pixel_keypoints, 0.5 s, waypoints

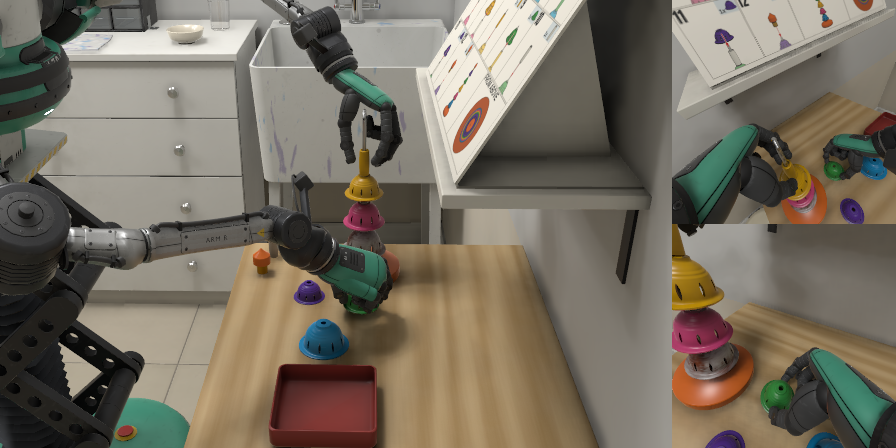R 40 112 1167, 2 61 79, 100 1 -4, 23, tips 15 20 124, 15 72 125, 7 45 62, -10 43 56, -22 42 51. L 45 -106 1193, -9 99 10, -95 -12 28, 27, tips 15 -26 125, 24 -67 125, 6 -68 126, -10 -40 66, -22 -39 59. Base. Camera 653, -1 -89 -45

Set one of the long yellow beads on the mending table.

R525539501516608500534607501t501511498i501490498m500500500r500499500l501499500 L535281499516395498538399501t500493500i500505500m500507500r500500499l500500500 B500500500
